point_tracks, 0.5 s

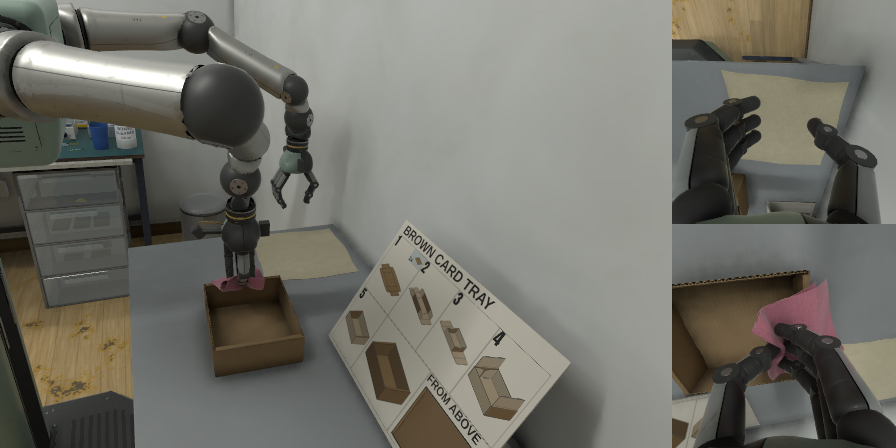R -203 110 1003, -10 84 53, -29 -53 80, 2, tips 0 -13 144, 23 -1 145, 0 6 148, -23 -3 145. L -119 -71 1327, -9 89 45, 94 -7 33, 54, tips 0 37 145, 23 -35 146, 0 -35 147, -23 -35 146. Base. Camera 670, 8 -89 -45
0: (240.0, 227.5, 0.940)
1: (240.9, 277.5, 0.995)
2: (239.6, 271.2, 1.012)
3: (0.000, -0.013, 0.144)
4: (0.023, -0.001, 0.145)
5: (0.000, 0.006, 0.148)
6: (-0.023, -0.003, 0.145)
10: (295.5, 157.7, 1.274)
11: (305.7, 197.2, 1.340)
12: (280.5, 198.6, 1.315)
13: (0.000, 0.037, 0.145)
14: (0.023, -0.035, 0.146)
15: (0.000, -0.035, 0.147)
16: (-0.023, -0.035, 0.146)
base: (0.000, 0.000, 0.000)

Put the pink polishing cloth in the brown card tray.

0: (243.2, 247.8, 0.920)
1: (243.6, 296.2, 0.979)
2: (242.3, 289.8, 0.995)
3: (0.000, -0.007, 0.142)
4: (0.023, -0.003, 0.145)
5: (0.000, -0.001, 0.145)
6: (-0.023, -0.004, 0.145)
10: (295.5, 157.7, 1.274)
11: (305.8, 197.2, 1.340)
12: (280.3, 198.6, 1.315)
